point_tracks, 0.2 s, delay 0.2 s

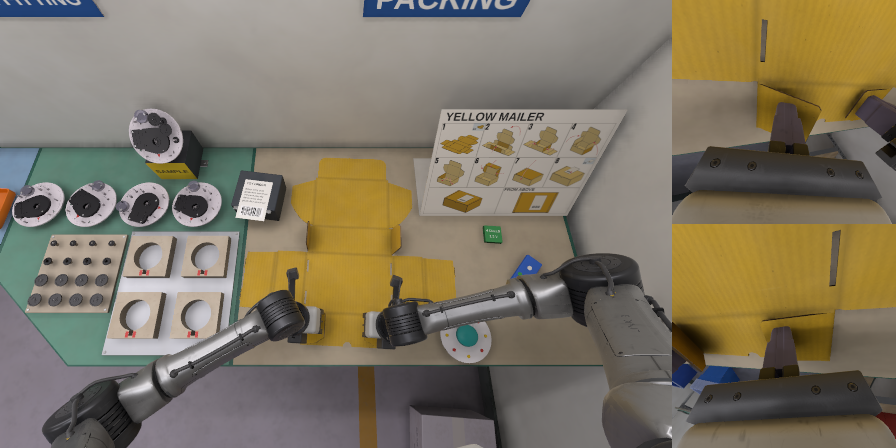R 95 254 773, -23 34 91, 97 13 19, 0. L -61 238 759, 26 37 89, 96 -5 -26, 0. Base. Head -11 69. Camera 835, 0 -36 -93
0: (392.9, 324.0, 0.664)
1: (369.7, 326.3, 0.771)
2: (377.4, 326.9, 0.775)
10: (290.2, 317.0, 0.651)
11: (313.5, 322.1, 0.756)
12: (305.7, 321.8, 0.761)
base: (0.000, 0.000, 0.000)
head: (-0.199, 1.198)

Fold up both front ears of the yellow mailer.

0: (392.9, 324.1, 0.666)
1: (369.7, 326.4, 0.773)
2: (377.5, 327.0, 0.777)
10: (297.2, 318.6, 0.670)
11: (317.5, 323.3, 0.776)
12: (309.7, 323.0, 0.781)
head: (-0.202, 1.197)
